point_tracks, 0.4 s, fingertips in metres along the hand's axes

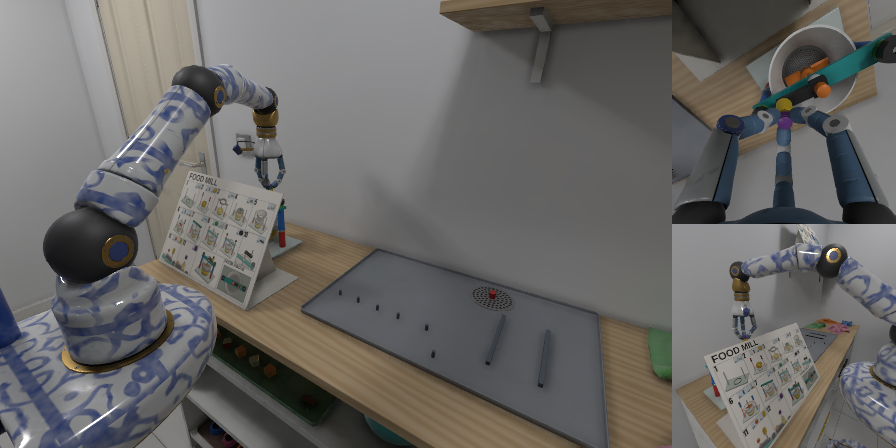R -214 -127 1040, -4 91 40, 7 -40 91, 12, tips 0 -13 146, 13 8 146, -13 7 145. Base. Camera 504, 0 -92 -38
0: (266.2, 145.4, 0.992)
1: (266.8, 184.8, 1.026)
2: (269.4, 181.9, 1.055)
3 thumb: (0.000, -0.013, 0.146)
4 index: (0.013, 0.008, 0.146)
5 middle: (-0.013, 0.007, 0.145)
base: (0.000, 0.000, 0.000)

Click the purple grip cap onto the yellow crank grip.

0: (266.1, 143.9, 0.990)
1: (267.2, 182.9, 1.029)
2: (268.8, 181.0, 1.048)
3 thumb: (0.000, -0.004, 0.142)
4 index: (0.002, 0.001, 0.140)
5 middle: (-0.003, 0.002, 0.140)
